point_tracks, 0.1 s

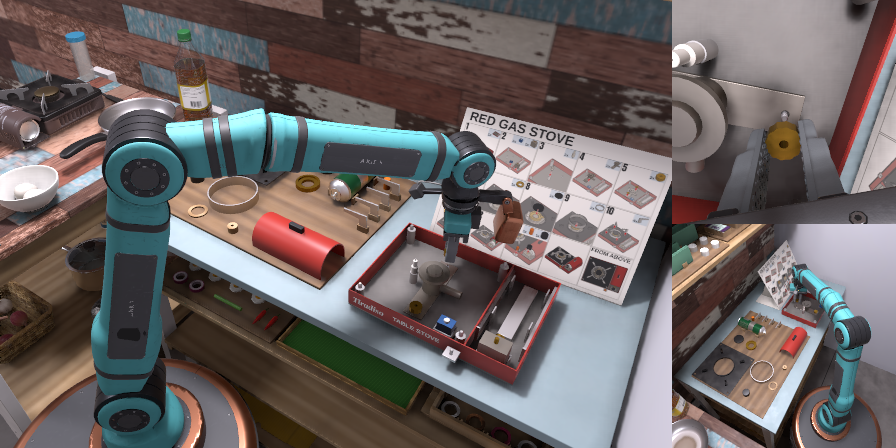R 237 56 1134, 0 77 63, 16 -63 76, 23. Camera 830, 0 -77 -64
0: (457.7, 204.1, 1.058)
1: (449.5, 257.1, 1.118)
2: (449.6, 243.3, 1.151)

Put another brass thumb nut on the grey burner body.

0: (456.9, 206.7, 1.062)
1: (448.8, 255.6, 1.131)
2: (448.8, 249.2, 1.146)
